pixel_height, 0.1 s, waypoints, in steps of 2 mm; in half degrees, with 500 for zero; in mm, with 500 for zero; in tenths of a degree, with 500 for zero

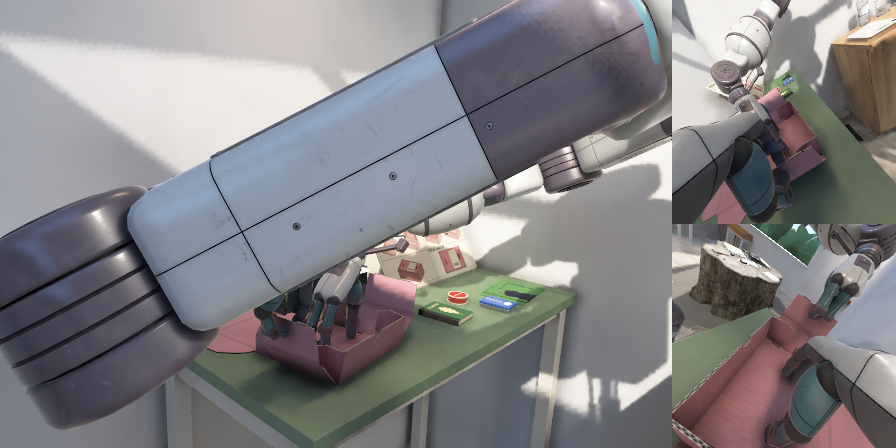R 14 445 985, 0 100 0, -58 0 -82, 80, tips 22 8 153, 30 110 154, 6 107 153. L -70 371 838, 5 100 6, -60 8 -80, 0, tips 24 -42 133, 28 -61 135, 9 -54 82. Base. Camera 1267, 1 21 98, 100 -3 0

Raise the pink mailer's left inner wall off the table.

R337345403502500498502t499499500i500499500m500503501 L293322455499499500500t503483490i505519484m500500499 B500500500
